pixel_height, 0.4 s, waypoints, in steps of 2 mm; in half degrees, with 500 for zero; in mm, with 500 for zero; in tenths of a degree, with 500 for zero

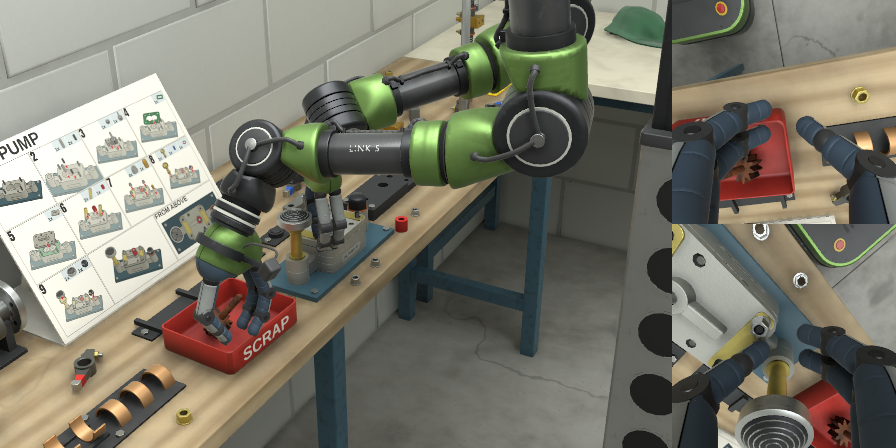R -43 693 1279, 0 100 0, 37 0 -93, 22, tips 0 -20 145, 12 19 147, -12 19 146. L -153 686 1021, 0 100 0, -73 0 -69, 20, tips 0 19 145, 12 -18 147, -12 -18 147. Base. Camera 1578, -2 47 88, 100 3 0

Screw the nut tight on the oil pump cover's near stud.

R336231443500500500501t500500500i500501500m500501500 L235326446500500500501t500500500i500500500m500500500
